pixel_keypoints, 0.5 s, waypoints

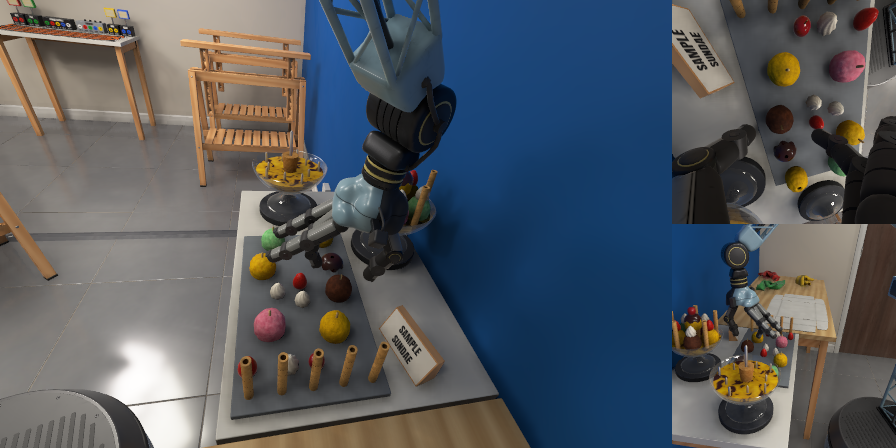R 15 71 539, -28 77 57, -96 -25 -13, 75, tips 0 -50 176, 30 122 159, 0 48 178, -30 123 158. Camera 462, 12 -80 -59

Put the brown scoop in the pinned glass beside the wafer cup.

R525512556519589545490579554t500520500i500502498m500480500r500502498
